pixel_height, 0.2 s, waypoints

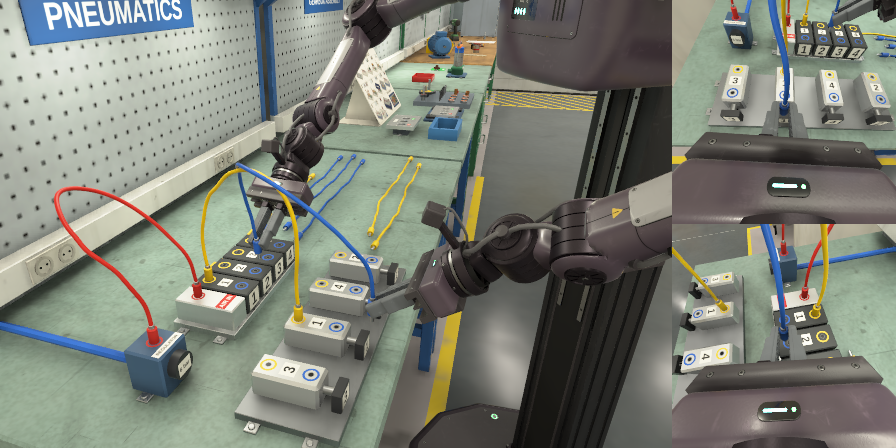R -137 399 761, -34 59 -73, -91 0 42, 12. L 59 398 564, -76 59 29, 36 0 93, 12. Base. Camera 510, 0 43 90, 100 0 0

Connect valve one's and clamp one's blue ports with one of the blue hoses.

R256241110500500500488 L373302111500500500488 B500500500
